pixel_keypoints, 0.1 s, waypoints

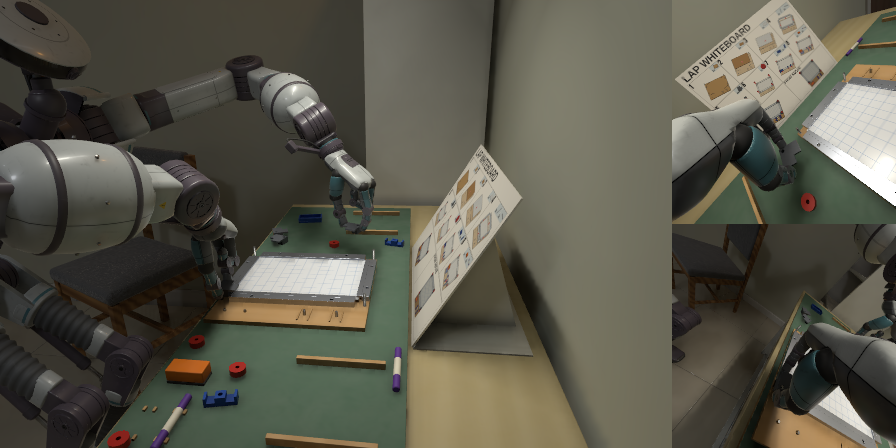R -226 117 902, 8 93 35, 14 -36 92, 19, tips 22 31 153, 23 86 154, 9 55 79. L 42 -6 1087, 3 94 34, -85 -16 51, 19, tips 22 -30 153, 23 -85 155, 9 -55 79. Base. Camera 1242, -4 -94 -34

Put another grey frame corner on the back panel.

R376503501385592508389583492t501510498i502491498m500500500 L527435444523511440533512453t502489498i502511498m500500500 B500500500
